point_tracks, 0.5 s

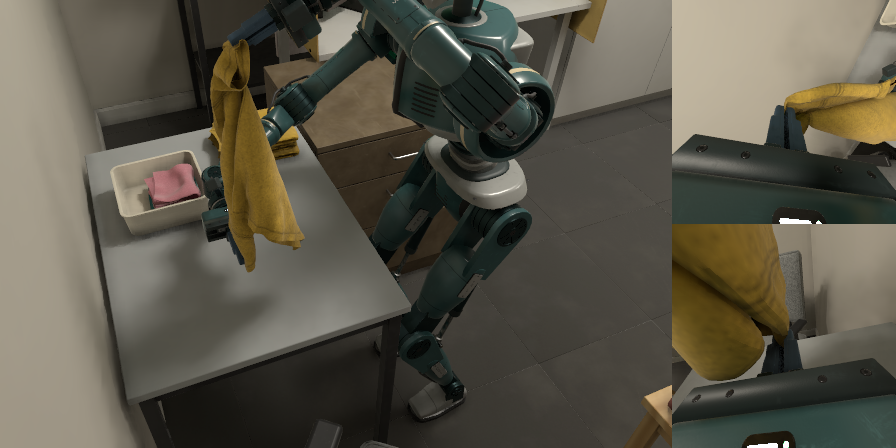R -183 65 1195, 37 74 -56, -93 25 -28, 3. L -151 -283 929, -84 54 4, 40 55 73, 3. Base. Camera 988, 0 -73 -68
0: (226.8, 211.5, 1.262)
1: (248.7, 253.9, 1.198)
2: (237.4, 257.1, 1.191)
10: (302.2, -3.3, 0.924)
11: (241.2, 45.9, 0.937)
12: (233.5, 34.4, 0.920)
base: (0.000, 0.000, 0.000)

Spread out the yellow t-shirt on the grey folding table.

0: (220.8, 190.6, 1.286)
1: (241.8, 234.7, 1.231)
2: (229.8, 237.3, 1.223)
10: (304.6, 4.8, 0.914)
11: (241.8, 52.6, 0.929)
12: (235.1, 42.6, 0.914)
